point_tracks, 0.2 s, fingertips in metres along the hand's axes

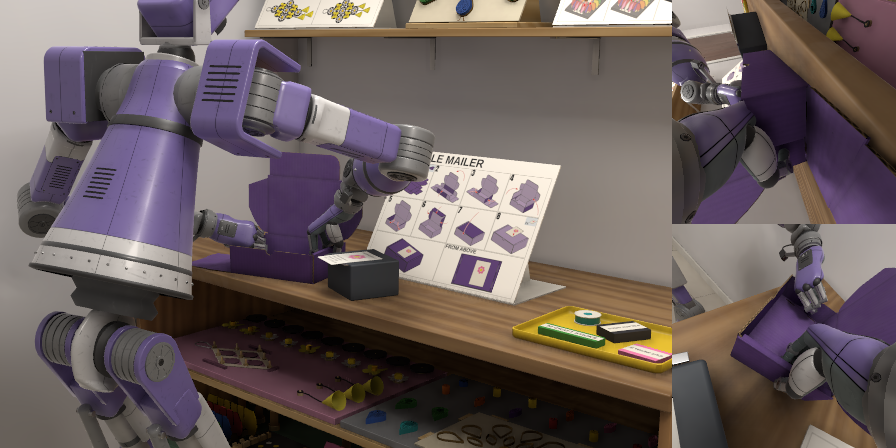R -16 90 2105, 13 98 15, -87 4 49, 4, tips 15 34 124, 22 53 123, 6 53 122, -10 43 54. L -180 58 2215, 45 28 85, -86 -10 49, 0, tips 18 -36 106, 19 -50 108, 7 -45 63, -11 -43 56. Base. Camera 524, 0 -98 -19
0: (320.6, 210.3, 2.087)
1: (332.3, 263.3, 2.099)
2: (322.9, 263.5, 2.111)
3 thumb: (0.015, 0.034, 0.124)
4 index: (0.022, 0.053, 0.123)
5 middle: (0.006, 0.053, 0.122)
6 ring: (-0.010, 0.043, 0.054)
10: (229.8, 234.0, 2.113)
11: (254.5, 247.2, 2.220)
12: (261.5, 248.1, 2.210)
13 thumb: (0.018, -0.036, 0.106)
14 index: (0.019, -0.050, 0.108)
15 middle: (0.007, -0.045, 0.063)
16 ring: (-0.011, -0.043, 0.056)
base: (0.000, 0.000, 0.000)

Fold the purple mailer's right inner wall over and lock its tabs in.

0: (324.3, 212.4, 2.072)
1: (334.0, 266.1, 2.084)
2: (326.2, 266.1, 2.093)
3 thumb: (0.019, 0.065, 0.110)
4 index: (0.021, 0.045, 0.119)
5 middle: (0.006, 0.046, 0.118)
6 ring: (-0.010, 0.043, 0.056)
10: (231.2, 236.4, 2.097)
11: (256.0, 249.0, 2.204)
12: (263.1, 250.0, 2.194)
13 thumb: (0.019, -0.052, 0.097)
14 index: (0.023, -0.034, 0.094)
